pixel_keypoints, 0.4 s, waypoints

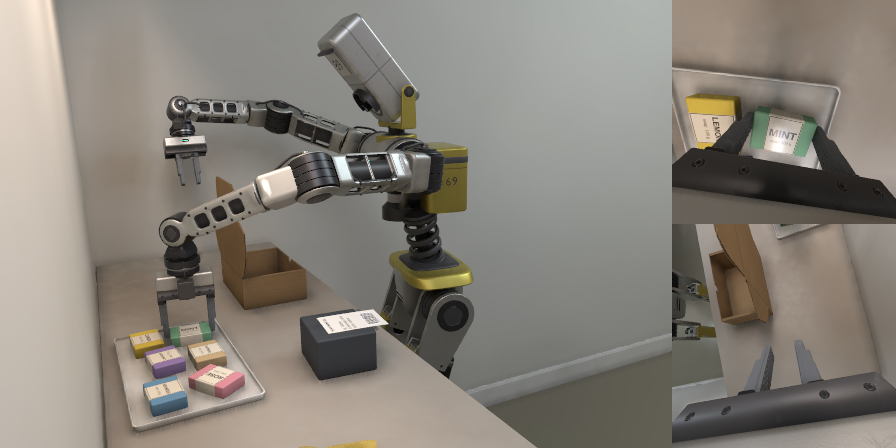R -398 -120 1554, 20 96 -17, -92 13 -37, 30. L -301 213 1167, 4 97 24, 95 -11 30, 79. Base. Camera 1371, -4 -97 -23

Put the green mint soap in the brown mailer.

L348555496376634495331644497 B500500500
